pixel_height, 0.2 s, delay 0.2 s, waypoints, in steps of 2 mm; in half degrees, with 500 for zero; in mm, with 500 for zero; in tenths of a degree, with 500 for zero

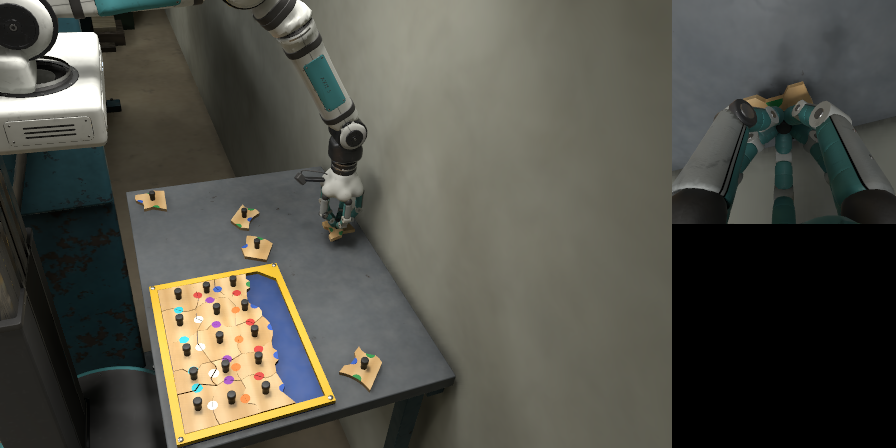R 77 846 1098, 0 100 0, 78 0 62, 11, tips 0 -13 146, 12 -4 146, 8 11 146, -8 11 145, -13 -4 146. Base. Camera 1751, 5 62 79, 100 -9 0

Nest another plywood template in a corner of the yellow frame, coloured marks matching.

R327219462500501500489t500510494i486505491m491487491r508489492l514505491 B500500500
